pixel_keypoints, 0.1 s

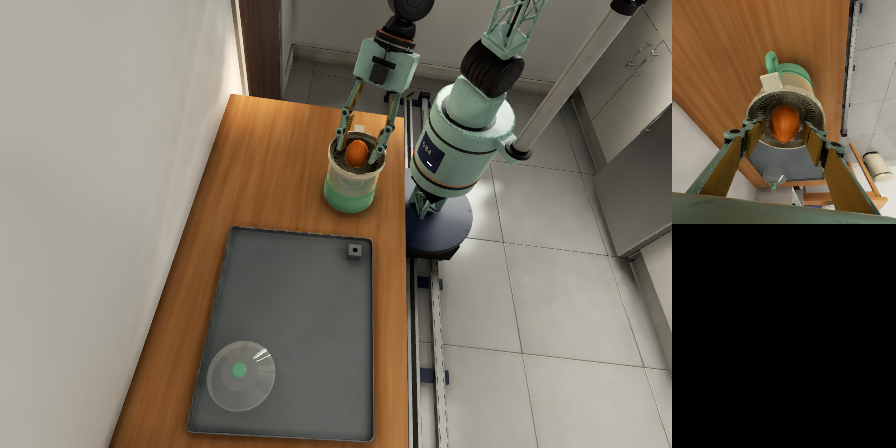R 57 -192 959, -28 80 54, 90 41 -15, 74. Base. Camera 903, 10 -52 -85

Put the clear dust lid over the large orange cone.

R538309480505368482539390481 B500500500
